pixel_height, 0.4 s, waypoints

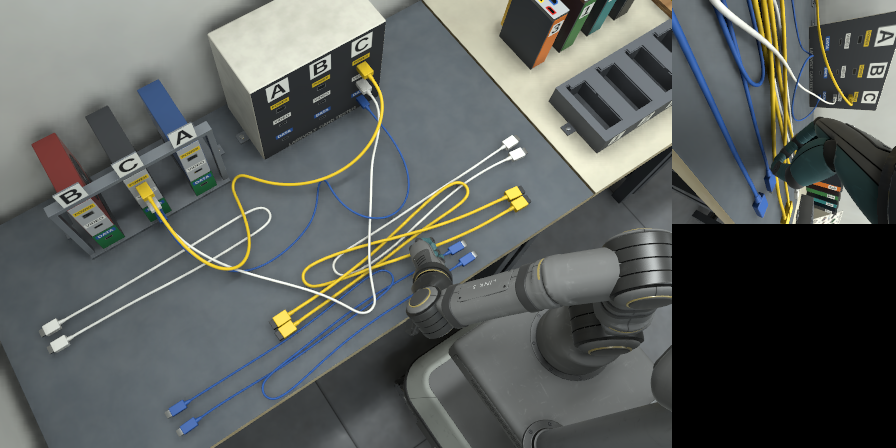R 188 1104 393, 55 77 32, -50 0 87, 0, tips 13 35 102, 14 44 103, 5 36 60. Base. Camera 1127, 0 92 38, 100 0 0

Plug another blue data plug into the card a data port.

R442253011500500500511t500487503i498512503m500500503 B500500500
